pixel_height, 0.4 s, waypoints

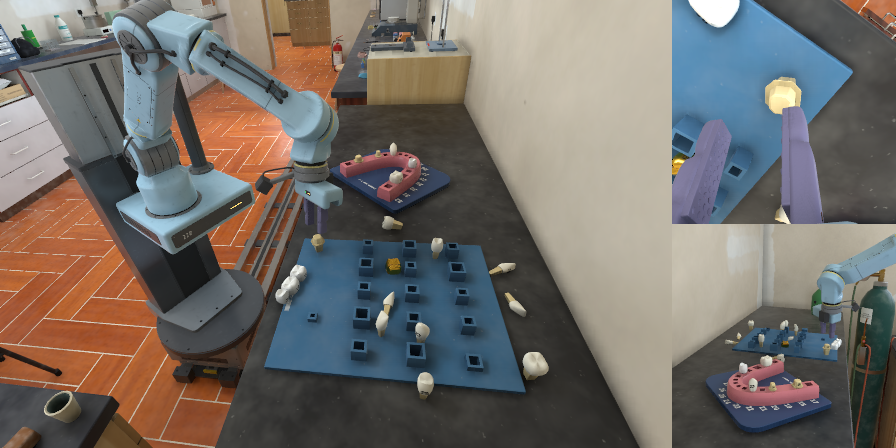R -74 403 546, -8 98 -20, -59 11 80, 34. Camera 491, -4 61 79, 100 6 0

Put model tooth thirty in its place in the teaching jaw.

R310216090512527505496
